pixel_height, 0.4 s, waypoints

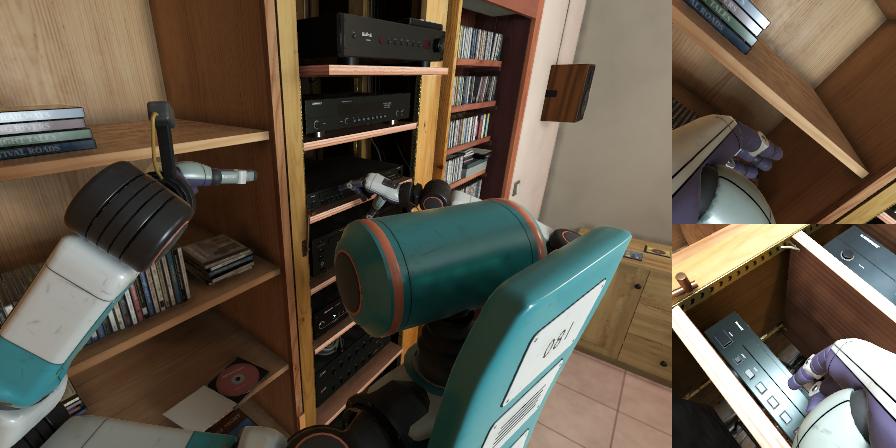R 41 312 914, -69 59 42, -63 -78 6, 63, tips 15 -11 122, 16 99 119, 7 36 86, -9 31 78, -18 32 71. L -173 124 497, 48 14 87, 88 -7 -47, 93, tips 15 10 122, 21 -103 119, 4 -105 123, -13 -106 119, -28 -102 98. Camera 740, -1 38 92, 100 1 0

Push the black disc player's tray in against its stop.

R348203419498501497498t500500500i498497501m500499500r500500499l501500500 L214173614500500500500
